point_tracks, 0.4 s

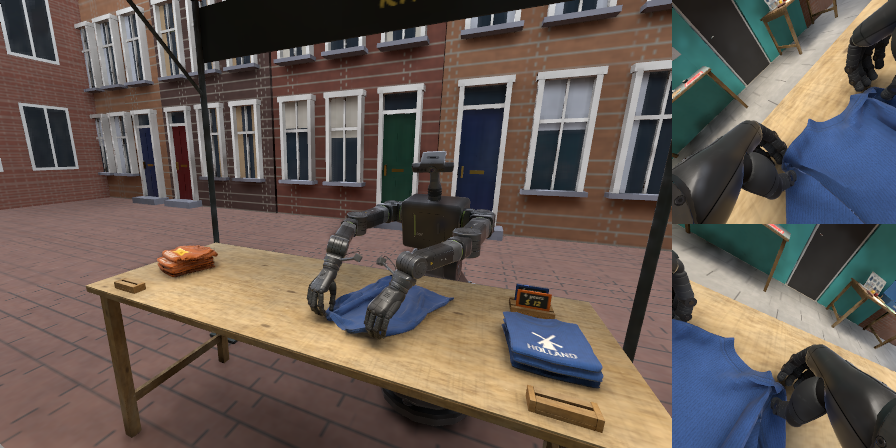R -30 291 1037, 10 98 15, -64 17 -75, 26, tips 15 27 124, 21 67 125, 4 67 125, -12 68 122, -28 70 109. L 121 317 922, -8 95 32, 76 -15 63, 17, tips 16 -31 124, 20 -63 124, 4 -63 125, -12 -62 121, -28 -64 109. Base. Camera 545, 0 -98 -22
0: (322.5, 275.0, 1.020)
1: (330.5, 306.5, 1.054)
2: (321.5, 311.6, 1.020)
3: (0.015, 0.027, 0.124)
4: (0.021, 0.067, 0.125)
5: (0.004, 0.067, 0.125)
6: (-0.012, 0.068, 0.122)
7: (-0.028, 0.070, 0.109)
10: (380.1, 293.5, 0.884)
11: (379.2, 326.0, 0.934)
12: (370.9, 330.4, 0.911)
13: (0.016, -0.031, 0.124)
14: (0.020, -0.063, 0.124)
15: (0.004, -0.063, 0.125)
16: (-0.012, -0.062, 0.121)
17: (-0.028, -0.064, 0.109)
base: (0.000, 0.000, 0.000)

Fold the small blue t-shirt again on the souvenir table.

0: (323.5, 266.2, 1.016)
1: (332.9, 297.3, 1.056)
2: (321.0, 303.7, 1.011)
3: (0.015, 0.020, 0.124)
4: (0.021, 0.074, 0.125)
5: (0.004, 0.074, 0.125)
6: (-0.012, 0.075, 0.122)
7: (-0.028, 0.077, 0.109)
10: (381.2, 283.7, 0.881)
11: (381.9, 316.1, 0.935)
12: (370.0, 322.1, 0.902)
13: (0.015, -0.024, 0.125)
14: (0.021, -0.069, 0.126)
15: (0.004, -0.070, 0.125)
16: (-0.012, -0.071, 0.121)
17: (-0.028, -0.073, 0.109)
